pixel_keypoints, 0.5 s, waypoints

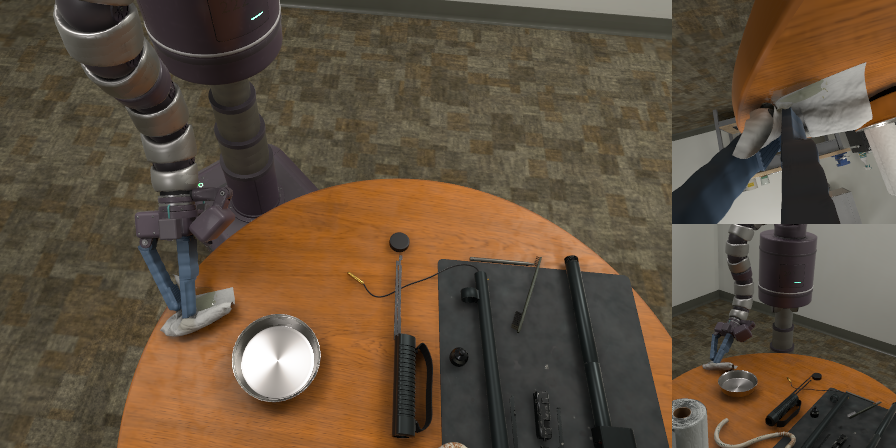R -275 157 896, 5 100 8, 99 -4 -11, 2. Camera 873, 1 -52 -86

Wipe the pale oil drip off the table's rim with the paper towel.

R362515512365611513374610514
